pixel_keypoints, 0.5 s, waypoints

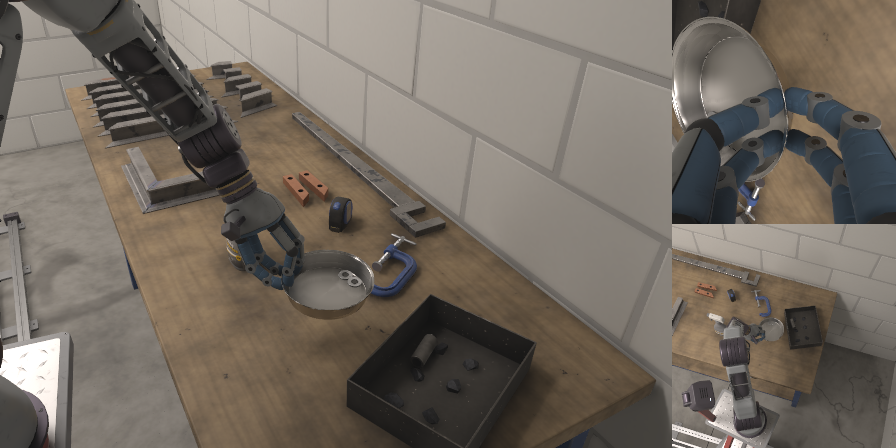R -81 82 926, 44 85 29, -87 33 36, 0, tips 18 -5 146, 18 7 146, -18 6 146, -18 -6 146. Base. Camera 1623, 0 -84 -55

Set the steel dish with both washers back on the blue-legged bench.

R358470592389563575381566578t502529480i497458466m497465477r497539470 B500500500
